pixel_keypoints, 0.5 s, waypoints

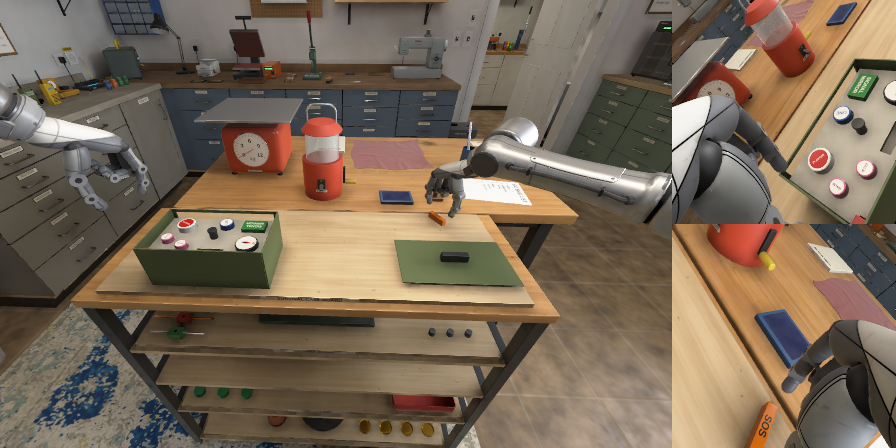R 274 -48 742, 0 81 59, -47 -52 71, 37, tips 13 14 134, 17 88 135, 7 47 80, -11 44 71. L -383 -52 502, 0 81 59, -52 50 -69, 32, tips 13 -18 134, 16 -84 135, 7 -47 80, -11 -43 72. Base. Head 3 36. Camera 1301, 0 -81 -59

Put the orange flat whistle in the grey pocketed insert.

R611424524t500500500i500500500m500500500r500500500 L252355500273464504299448497t500500500m500500500r500500500 B500500500
